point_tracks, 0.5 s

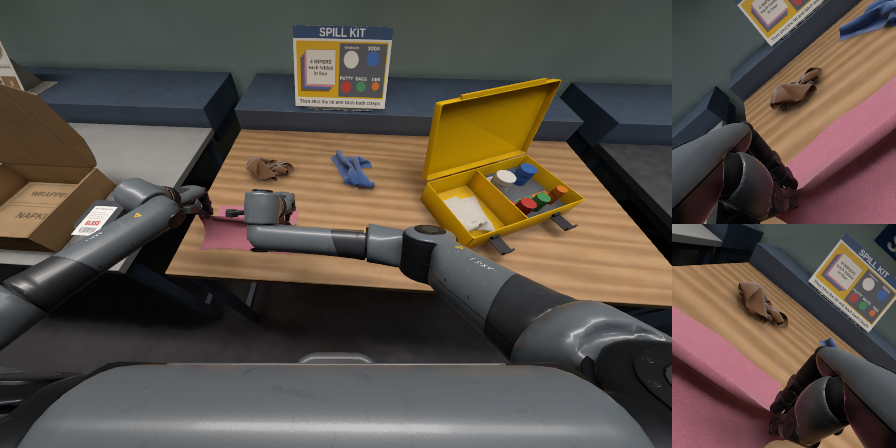R -167 -19 710, 0 55 83, 10 -83 55, 0, tips 17 33 125, 24 49 125, 6 48 125, -14 43 56. L -414 -38 722, 0 55 83, -9 83 -55, 0, tips 16 -36 124, 24 -50 125, 6 -48 125, -14 -43 56. Base. Head 0 55. Camera 660, 0 -57 -82
0: (273.7, 191.6, 0.610)
1: (281.7, 219.5, 0.704)
2: (283.2, 214.4, 0.715)
3: (0.017, 0.033, 0.125)
4: (0.024, 0.049, 0.125)
5: (0.006, 0.048, 0.125)
6: (-0.014, 0.043, 0.056)
10: (186.2, 185.5, 0.622)
11: (205.4, 213.8, 0.716)
12: (207.9, 208.8, 0.727)
13: (0.016, -0.036, 0.124)
14: (0.024, -0.050, 0.125)
15: (0.006, -0.048, 0.125)
16: (-0.014, -0.043, 0.056)
base: (0.000, 0.000, 0.000)
head: (0.001, 0.961)

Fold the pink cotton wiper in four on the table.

0: (268.8, 174.8, 0.562)
1: (278.0, 207.6, 0.655)
2: (279.7, 202.4, 0.667)
3: (0.018, 0.055, 0.118)
4: (0.023, 0.039, 0.120)
5: (0.006, 0.040, 0.120)
6: (-0.013, 0.042, 0.057)
10: (174.0, 168.8, 0.575)
11: (196.0, 201.9, 0.668)
12: (198.9, 196.8, 0.680)
13: (0.019, -0.058, 0.117)
14: (0.023, -0.039, 0.121)
15: (0.006, -0.039, 0.120)
16: (-0.013, -0.043, 0.056)
